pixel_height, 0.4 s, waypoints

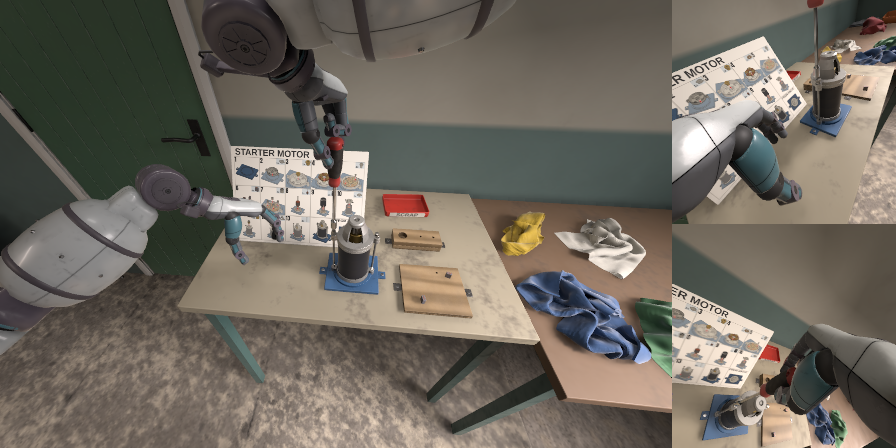R -6 229 443, 20 98 -3, 50 -8 86, 11, tips 20 37 152, 25 82 155, 9 55 79. L -197 485 432, 23 95 -21, -66 0 -75, 84, tips 22 -6 153, 33 -110 155, 9 -110 154. Base. Camera 610, 0 69 73, 100 0 0

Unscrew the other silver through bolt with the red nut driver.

R331151382500614498489t506541482i506458481m500500501 L260245126500500500501t500500500i500500500m500500500 B500500500
